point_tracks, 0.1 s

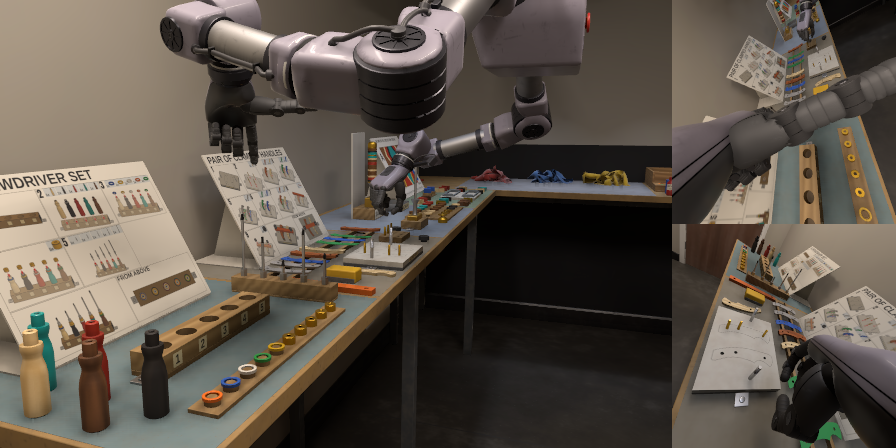R 143 -22 1573, 0 99 17, -81 10 -58, 7, tips 15 31 108, 22 62 110, 5 44 74, -11 40 66, -27 38 59. L -141 -86 902, 3 100 1, 14 0 -99, 76, tips 122 -1 32, 30 -143 97, 5 -40 64, -11 -38 59, -27 -36 55. Base. Camera 1196, 0 -98 -18
0: (388.4, 170.6, 1.552)
1: (391.7, 214.5, 1.581)
2: (384.0, 215.5, 1.565)
3: (0.015, 0.031, 0.108)
4: (0.022, 0.062, 0.110)
5: (0.005, 0.044, 0.074)
6: (-0.011, 0.040, 0.066)
7: (-0.027, 0.038, 0.059)
10: (241.4, 90.0, 0.901)
11: (243.7, 164.4, 0.855)
12: (244.4, 170.1, 0.950)
13: (0.122, -0.001, 0.032)
14: (0.030, -0.143, 0.097)
15: (0.005, -0.040, 0.064)
16: (-0.011, -0.038, 0.059)
17: (-0.027, -0.036, 0.055)
base: (0.000, 0.000, 0.000)

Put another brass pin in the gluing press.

0: (385.9, 169.1, 1.603)
1: (389.4, 211.7, 1.631)
2: (381.4, 212.6, 1.617)
4: (0.023, 0.062, 0.110)
10: (241.4, 90.0, 0.901)
11: (243.7, 164.4, 0.855)
12: (244.4, 170.1, 0.949)
14: (0.031, -0.143, 0.097)
16: (-0.011, -0.037, 0.059)
17: (-0.027, -0.035, 0.055)
